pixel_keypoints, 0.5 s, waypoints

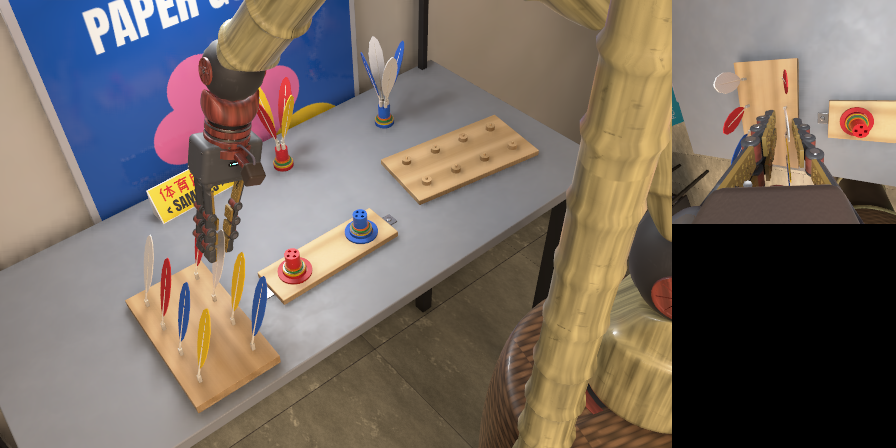R -178 26 1052, -17 81 56, 79 -22 56, 22. Base. Camera 873, -7 -71 -70

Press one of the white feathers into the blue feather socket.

R387437508375539514386534502 B500500500
